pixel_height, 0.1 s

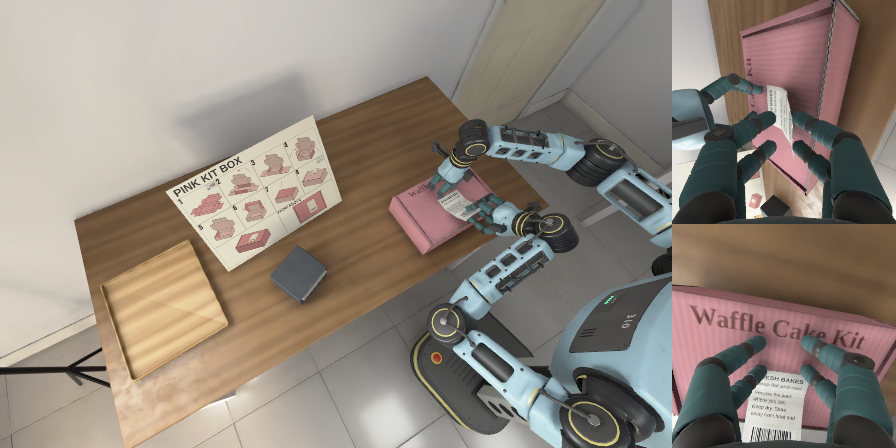R 339 799 495, -1 100 1, 75 0 66, 35, tips 19 -26 131, 19 26 131, -19 26 131, -19 -28 131. L 406 760 389, -36 71 60, 37 70 -60, 16, tips 19 16 131, 19 -16 131, -19 -16 131, -19 18 132. Base. Camera 898, 1 91 42, 100 -1 0

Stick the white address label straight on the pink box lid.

R441186093499500499504t500501500i500504501m500500500r500500501 L473210132500500500501i500500501m500500500r500499500 B500500500
